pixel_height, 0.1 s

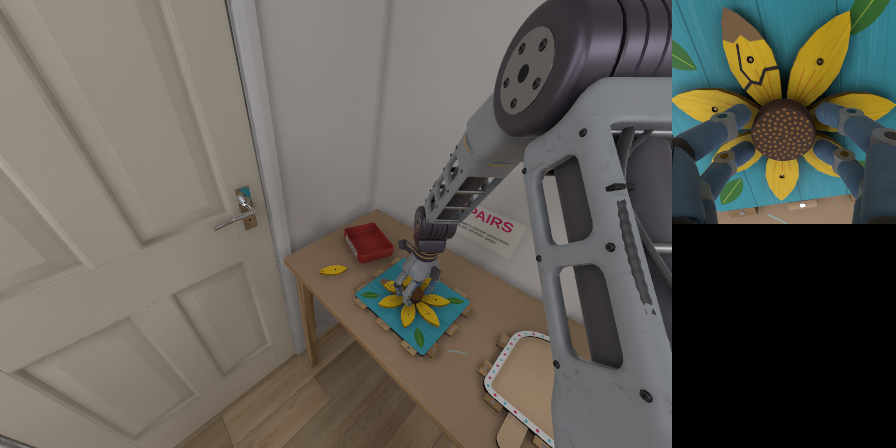R 225 596 462, 0 100 0, 86 0 51, 54, tips 19 -35 146, 18 35 146, -18 34 146, -18 -35 147. Head 15 37. Camera 634, 0 60 80, 100 0 0

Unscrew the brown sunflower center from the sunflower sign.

R413291038500559500501t500500500i500500500m500500500r500499500
